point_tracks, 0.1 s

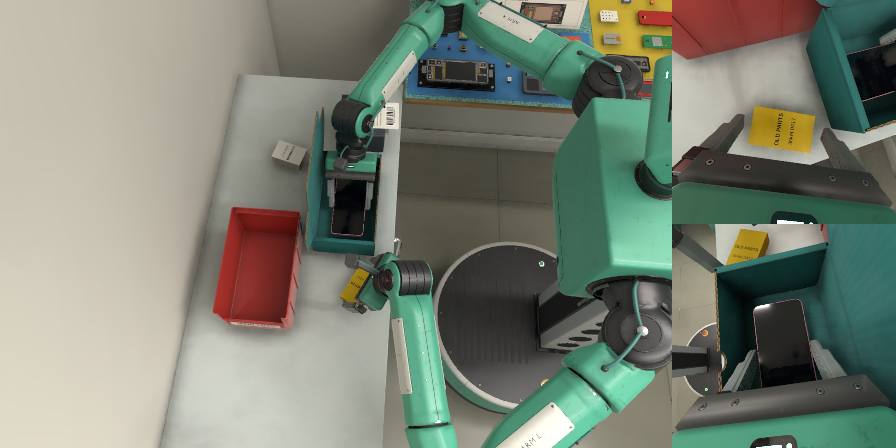R 32 -51 1239, -2 83 56, -99 -7 8, 75. L 57 131 1162, -35 14 92, 52 -79 32, 110. Base. Camera 1151, -3 -40 -92
0: (350.4, 155.0, 1.172)
1: (368.9, 202.5, 1.236)
2: (328.7, 199.7, 1.243)
10: (385.2, 280.3, 1.051)
11: (375.9, 258.7, 1.183)
12: (345.8, 307.5, 1.141)
base: (0.000, 0.000, 0.000)

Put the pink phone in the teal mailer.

0: (350.9, 158.4, 1.184)
1: (367.4, 205.1, 1.248)
2: (331.0, 202.6, 1.255)
10: (383.9, 281.6, 1.063)
11: (374.7, 260.0, 1.194)
12: (344.8, 308.3, 1.152)
